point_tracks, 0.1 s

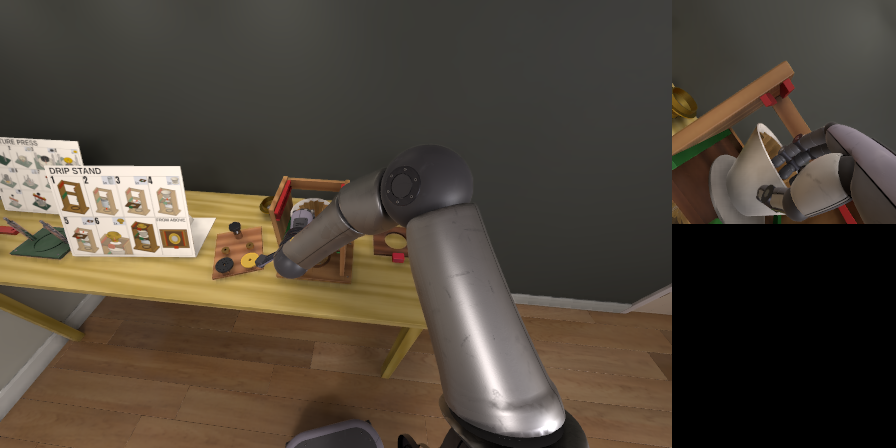R -86 7 652, 8 18 98, -4 -98 18, 18, tips 13 24 104, 18 55 106, 3 54 105, -11 55 102. Base. Head -11 46. Camera 699, 0 -70 -72
0: (292.1, 216.6, 0.534)
1: (303.5, 232.6, 0.648)
2: (303.4, 218.8, 0.655)
3: (0.013, 0.024, 0.104)
4: (0.018, 0.055, 0.106)
5: (0.003, 0.054, 0.105)
6: (-0.011, 0.055, 0.102)
base: (0.000, 0.000, 0.000)
head: (-0.198, 0.799)

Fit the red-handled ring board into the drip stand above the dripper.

0: (292.1, 216.1, 0.532)
1: (303.6, 232.2, 0.646)
2: (303.4, 218.4, 0.653)
3: (0.013, 0.023, 0.105)
4: (0.018, 0.055, 0.105)
5: (0.003, 0.055, 0.105)
